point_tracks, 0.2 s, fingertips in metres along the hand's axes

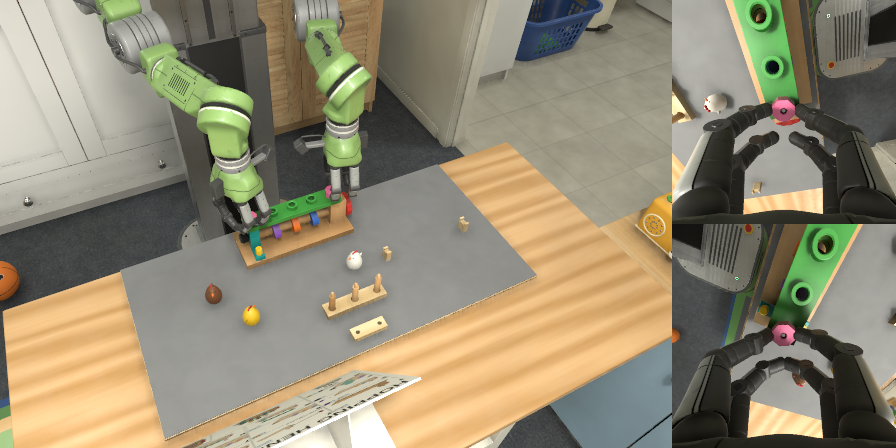R -179 -6 1011, -2 66 75, 77 49 -41, 19, tips 18 -17 145, 18 17 145, -18 5 141, -18 -5 142. L 9 -76 1076, -2 66 75, -19 -74 64, 22, tips 18 18 147, 18 -20 147, -18 -13 145, -18 14 145. Base. Camera 869, 2 -66 -75
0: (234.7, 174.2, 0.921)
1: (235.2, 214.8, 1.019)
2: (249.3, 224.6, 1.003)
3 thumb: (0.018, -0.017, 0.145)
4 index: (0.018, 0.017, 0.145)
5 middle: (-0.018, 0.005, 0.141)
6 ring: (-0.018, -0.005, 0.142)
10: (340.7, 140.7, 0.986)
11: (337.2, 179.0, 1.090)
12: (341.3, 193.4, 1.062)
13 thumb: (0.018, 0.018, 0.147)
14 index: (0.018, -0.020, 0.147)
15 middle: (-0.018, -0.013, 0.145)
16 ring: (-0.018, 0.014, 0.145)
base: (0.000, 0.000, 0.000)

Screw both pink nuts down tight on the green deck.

0: (233.7, 173.6, 0.921)
1: (237.7, 215.5, 1.017)
2: (245.0, 222.5, 1.006)
3 thumb: (0.018, 0.013, 0.129)
4 index: (0.018, -0.026, 0.117)
5 middle: (-0.018, -0.025, 0.120)
6 ring: (-0.018, 0.026, 0.120)
10: (340.9, 140.8, 0.986)
11: (338.0, 181.6, 1.085)
12: (340.6, 190.9, 1.067)
13 thumb: (0.018, 0.015, 0.146)
14 index: (0.019, -0.013, 0.145)
